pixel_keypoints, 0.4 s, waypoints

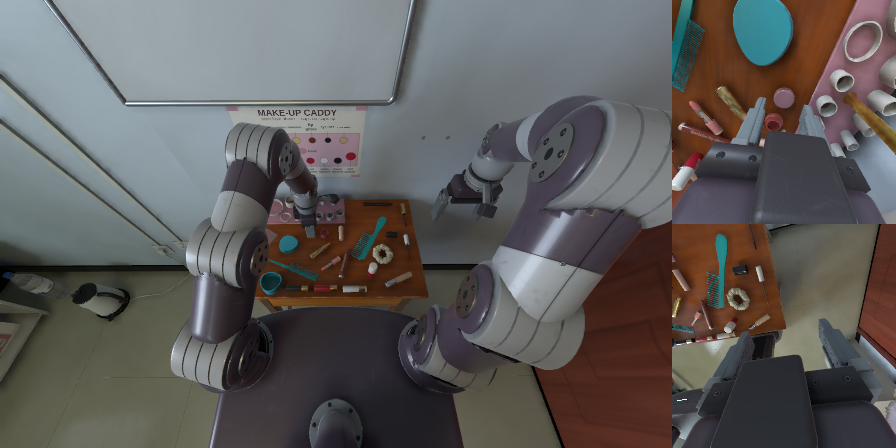R 309 -26 634, 0 54 84, 100 0 0, 94. L -88 12 862, 0 53 85, -9 -84 53, 50. Base. Head 0 57. Camera 1547, 0 -54 -84

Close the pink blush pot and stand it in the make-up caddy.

R640436499596483500640484499 L472482539474499533474523535 B500500500 E501500
